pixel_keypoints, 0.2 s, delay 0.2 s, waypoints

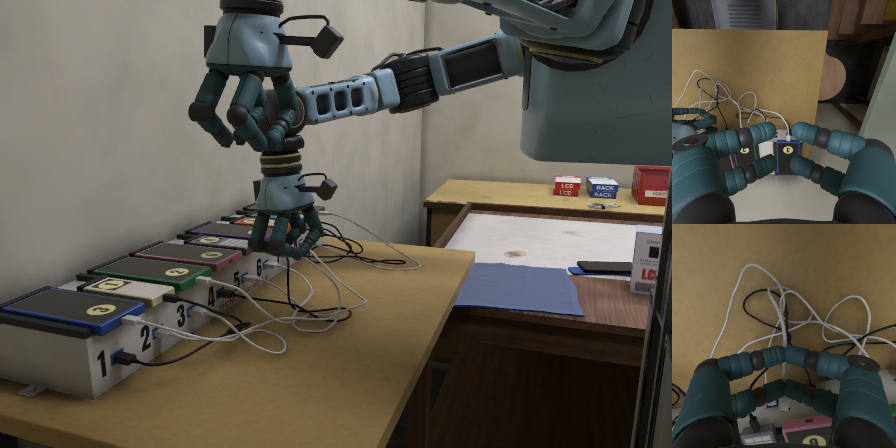R -68 57 855, 8 97 22, -56 22 -80, 0, tips 19 -4 110, 19 6 110, -19 6 108, -19 -5 108. L -88 -70 577, -6 96 27, -36 23 -91, 13, tips 19 14 109, 19 -14 109, -19 -14 109, -19 14 109. Base. Camera 1199, -1 -97 -24

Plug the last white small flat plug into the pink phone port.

R420452505433565511426573504t500514487i500481481m500484484r500516484 L415211500403401496422394503t500500500i500499500m500500500r500500500 B500500500
